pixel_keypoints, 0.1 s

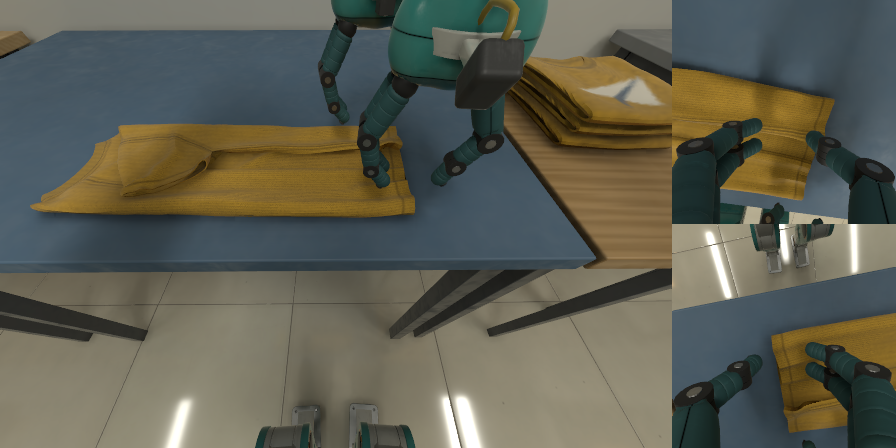R 81 -57 238, 0 58 82, -99 -10 7, 44, tips 0 -31 146, 12 30 146, -12 30 147. L 39 -164 310, -1 58 81, 99 -10 8, 44, tips 0 31 145, 12 -30 147, -12 -30 147. Base. Head 0 55. Camera 227, 0 -57 -82

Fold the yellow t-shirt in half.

R603212547588421536535419523t500500500i500500500m500500500 L553153554557329532516330543t500500500i500500501m500500500 B500500500
